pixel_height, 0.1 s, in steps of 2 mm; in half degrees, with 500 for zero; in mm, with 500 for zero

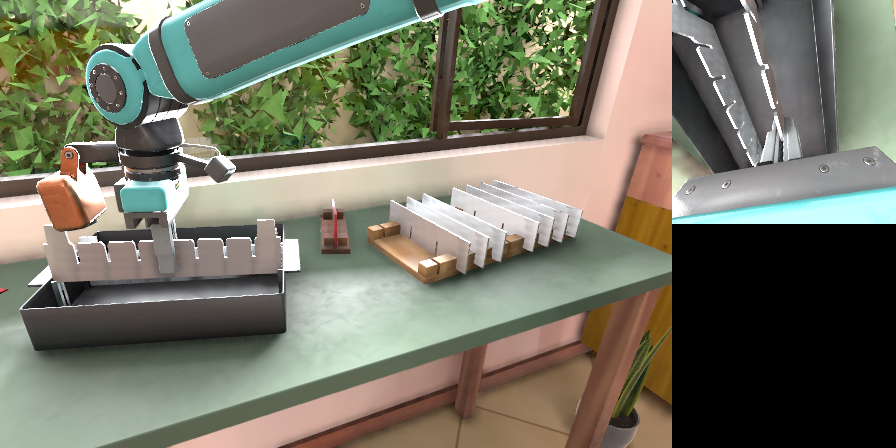R -222 268 473, -2 100 0, 12 0 -99, 3. Camera 1103, 0 41 91, 100 0 0

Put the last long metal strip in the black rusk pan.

R170274407500500498497
